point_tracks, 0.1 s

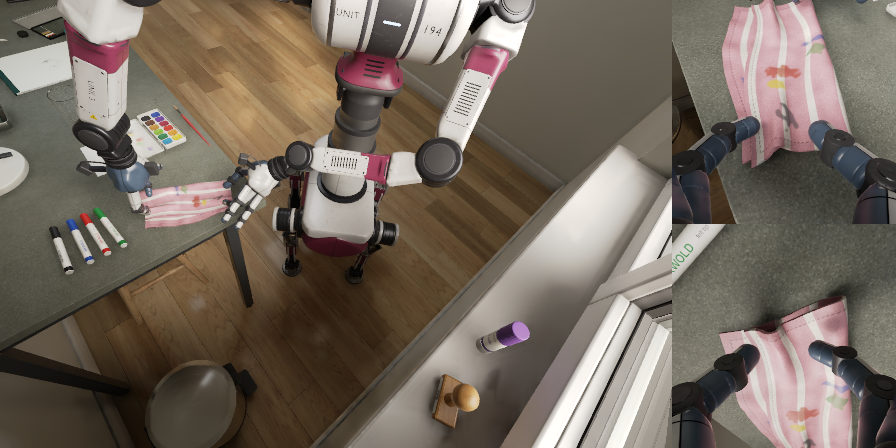R -473 -58 779, -15 53 83, -19 -85 50, 38, tips 0 -28 145, 23 103 129, 0 27 147, -23 102 129. L -289 -84 837, -89 35 28, -17 -84 51, 38, tips 0 29 145, 23 -102 130, 0 -27 147, -23 -101 130. Camera 718, 15 -55 -83
0: (126.4, 167.1, 0.679)
1: (144.5, 209.1, 0.764)
2: (147.2, 190.6, 0.793)
3: (0.000, -0.028, 0.145)
4: (0.023, 0.103, 0.129)
5: (0.000, 0.027, 0.147)
6: (-0.023, 0.102, 0.129)
10: (264.4, 174.1, 0.803)
11: (227.5, 183.4, 0.851)
12: (227.4, 200.5, 0.822)
13: (0.000, 0.029, 0.145)
14: (0.023, -0.102, 0.130)
15: (0.000, -0.027, 0.147)
16: (-0.023, -0.101, 0.130)

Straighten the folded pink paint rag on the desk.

0: (126.3, 167.4, 0.679)
1: (144.6, 209.3, 0.765)
2: (146.8, 191.1, 0.793)
3: (0.000, -0.027, 0.145)
5: (0.000, 0.026, 0.147)
6: (-0.023, 0.103, 0.129)
10: (264.4, 174.2, 0.803)
11: (227.5, 183.4, 0.852)
12: (227.4, 200.6, 0.822)
13: (0.000, 0.028, 0.144)
15: (0.000, -0.027, 0.146)
16: (-0.023, -0.103, 0.129)
